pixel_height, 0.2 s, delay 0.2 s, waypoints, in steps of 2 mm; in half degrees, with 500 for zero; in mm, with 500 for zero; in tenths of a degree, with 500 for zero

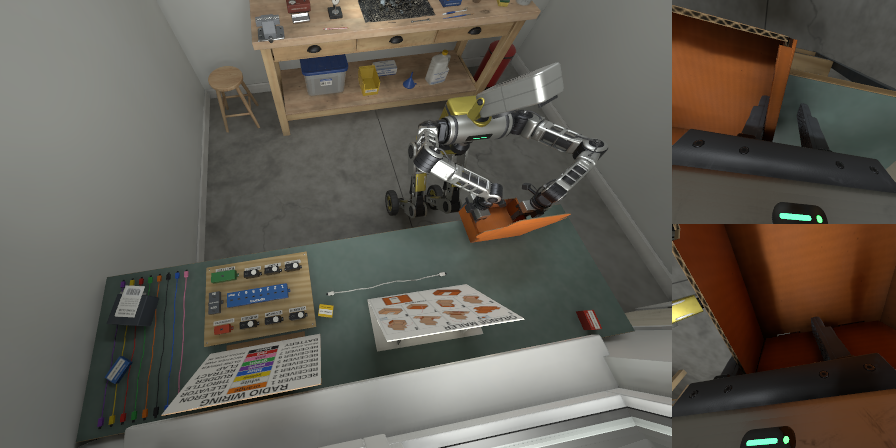R 594 1062 499, -4 100 0, 19 1 -98, 69. L 829 1055 494, 1 100 -1, 99 -1 14, 37. Base. Camera 1941, 0 92 40, 100 0 0

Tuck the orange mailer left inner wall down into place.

R468214445500504502499 L518216444502499496497 B500500500
